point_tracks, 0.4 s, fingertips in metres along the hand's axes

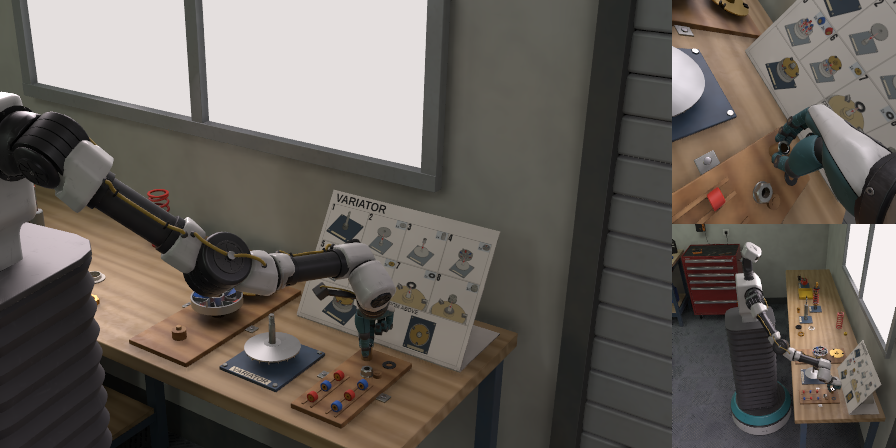R 63 254 1907, -1 92 39, 8 -39 92, 17, tips 15 28 124, 23 60 125, 6 61 126, -10 40 64, -21 39 58. Base. Camera 1028, 0 -92 -40
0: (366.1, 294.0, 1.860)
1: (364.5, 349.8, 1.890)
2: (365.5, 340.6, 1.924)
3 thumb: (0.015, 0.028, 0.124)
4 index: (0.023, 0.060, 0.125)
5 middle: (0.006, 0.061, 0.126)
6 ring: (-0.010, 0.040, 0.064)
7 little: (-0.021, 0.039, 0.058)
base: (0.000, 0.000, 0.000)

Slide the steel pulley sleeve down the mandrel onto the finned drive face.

0: (356.4, 273.7, 1.842)
1: (356.0, 328.5, 1.879)
2: (356.5, 323.3, 1.899)
3 thumb: (0.016, 0.038, 0.121)
4 index: (0.022, 0.054, 0.123)
5 middle: (0.006, 0.055, 0.122)
6 ring: (-0.010, 0.040, 0.060)
7 little: (-0.020, 0.039, 0.055)
